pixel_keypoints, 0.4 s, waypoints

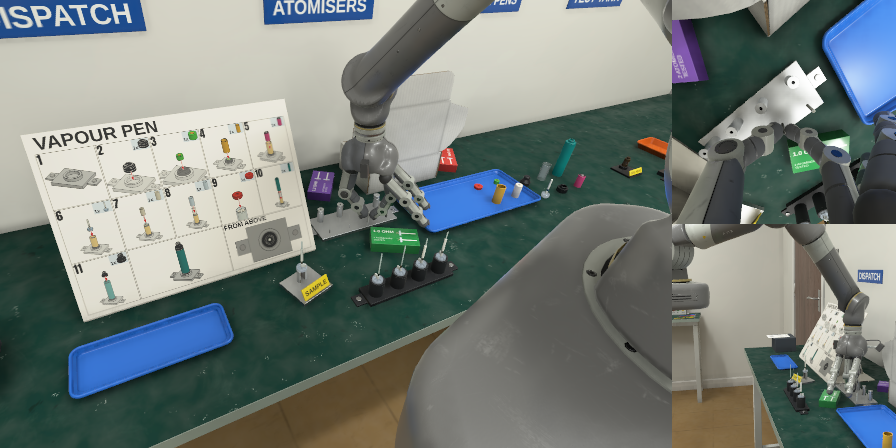R 72 -31 881, 4 78 62, 97 11 -21, 0, tips 0 -13 176, 30 117 163, 0 10 179, -30 119 162. Camera 1354, 6 -79 -61

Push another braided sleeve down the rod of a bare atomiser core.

R533397491529470491535471492t500504499i500494505m500493498r500497502
